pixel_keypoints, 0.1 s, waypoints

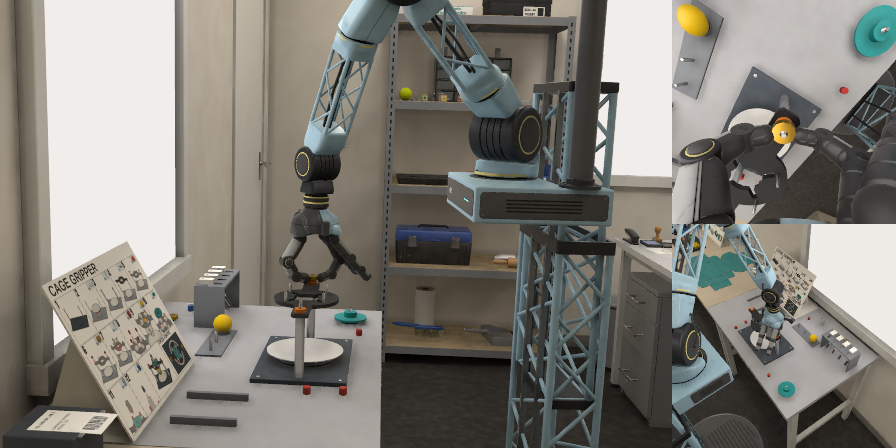R -54 135 1833, -4 99 16, 90 -3 43, 21, tips 0 -24 157, 30 127 155, 0 20 159, -30 125 157. Base. Camera 574, 3 -99 -15

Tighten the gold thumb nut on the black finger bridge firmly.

R477508501469584504480583499t500515492i500499501m500475486r500500500 B500500500
